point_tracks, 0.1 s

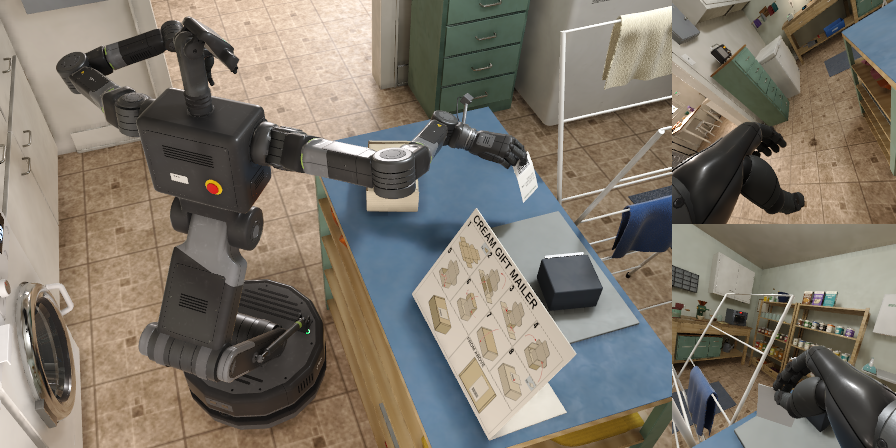R 477 -168 1764, 73 45 51, 55 4 -83, 0, tips 15 40 124, 24 51 125, 6 52 124, -10 43 56, -22 42 51. L -364 -477 2191, 14 66 74, -77 54 -34, 70, tips 15 -4 124, 21 -89 125, 4 -90 125, -12 -90 121, -27 -90 108. Base. Camera 1412, -4 -68 -73
0: (490.6, 134.5, 1.702)
1: (516.2, 158.3, 1.772)
2: (522.2, 158.1, 1.756)
3: (0.015, 0.040, 0.124)
4: (0.024, 0.051, 0.125)
5: (0.006, 0.052, 0.124)
6: (-0.010, 0.043, 0.056)
7: (-0.022, 0.042, 0.051)
10: (211.6, 42.8, 2.102)
11: (210.2, 81.3, 2.176)
12: (233.2, 68.1, 2.206)
13: (0.015, -0.004, 0.124)
14: (0.021, -0.089, 0.125)
15: (0.004, -0.090, 0.125)
16: (-0.012, -0.090, 0.121)
17: (-0.027, -0.090, 0.108)
base: (0.000, 0.000, 0.000)

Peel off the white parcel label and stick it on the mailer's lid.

0: (476.5, 124.1, 1.736)
1: (501.3, 143.7, 1.814)
2: (507.5, 142.5, 1.799)
3: (0.015, 0.049, 0.121)
4: (0.022, 0.047, 0.123)
5: (0.005, 0.048, 0.122)
10: (211.6, 42.7, 2.102)
11: (210.2, 81.3, 2.176)
12: (233.3, 68.1, 2.206)
13: (0.015, -0.005, 0.124)
15: (0.004, -0.090, 0.126)
